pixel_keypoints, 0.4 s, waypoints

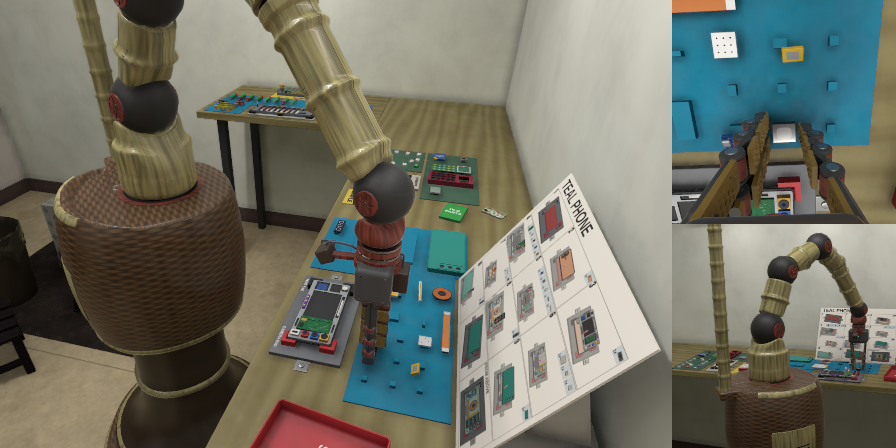R 58 198 743, -2 86 51, -24 49 -84, 30. Camera 577, 2 -86 -51

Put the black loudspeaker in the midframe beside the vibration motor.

R538592500536666494532690506
